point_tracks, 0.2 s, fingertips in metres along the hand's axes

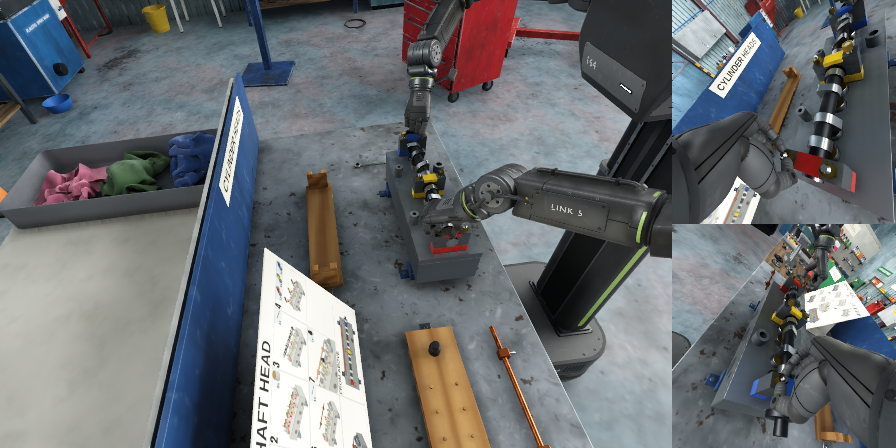R 234 -245 1015, 9 66 75, -22 74 -63, 2, tips 14 28 90, 15 49 92, 5 36 55, -8 34 50, -18 34 45. L 216 18 769, 10 68 73, 80 37 -46, 2, tips 14 -29 90, 15 -50 90, 5 -37 57, -8 -34 51, -18 -33 46. Base. Camera 773, -9 -68 -73
0: (424.0, 93.8, 0.925)
1: (420.3, 131.6, 1.022)
2: (419.7, 136.4, 1.008)
3 thumb: (0.014, 0.028, 0.090)
4 index: (0.015, 0.049, 0.092)
5 middle: (0.005, 0.036, 0.055)
6 ring: (-0.008, 0.034, 0.050)
7 little: (-0.018, 0.034, 0.045)
10: (444.9, 188.9, 0.682)
11: (443.4, 233.8, 0.764)
12: (433.5, 229.8, 0.774)
13 thumb: (0.014, -0.029, 0.090)
14 index: (0.015, -0.050, 0.090)
15 middle: (0.005, -0.037, 0.057)
16 ring: (-0.008, -0.034, 0.051)
17 little: (-0.018, -0.033, 0.046)
base: (0.000, 0.000, 0.000)

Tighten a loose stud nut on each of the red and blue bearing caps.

0: (424.7, 92.9, 0.926)
1: (422.6, 132.0, 1.018)
2: (418.8, 135.5, 1.009)
3 thumb: (0.015, 0.030, 0.089)
4 index: (0.016, 0.046, 0.090)
5 middle: (0.005, 0.036, 0.054)
6 ring: (-0.008, 0.034, 0.049)
7 little: (-0.017, 0.034, 0.045)
10: (445.5, 189.2, 0.681)
11: (442.6, 234.4, 0.763)
12: (433.3, 229.6, 0.774)
13 thumb: (0.014, -0.027, 0.090)
16 ring: (-0.008, -0.034, 0.052)
17 little: (-0.018, -0.033, 0.047)
